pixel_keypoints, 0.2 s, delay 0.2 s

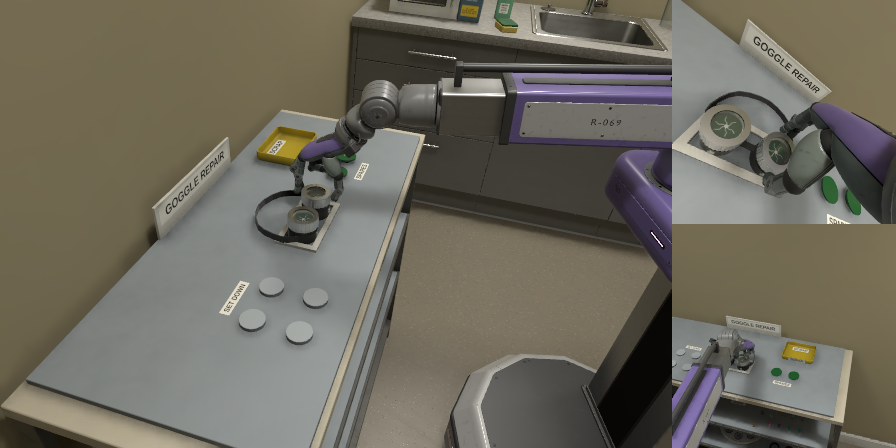R -40 -69 1018, -4 81 59, -92 -26 30, 64, tips 15 8 122, 23 87 123, 7 87 123, -8 31 78, -18 32 70. Base. Camera 1467, 5 -80 -60

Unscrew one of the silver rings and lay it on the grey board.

R481368499485467478474431521t500499500m499500500r500500499l500500500 B500500500
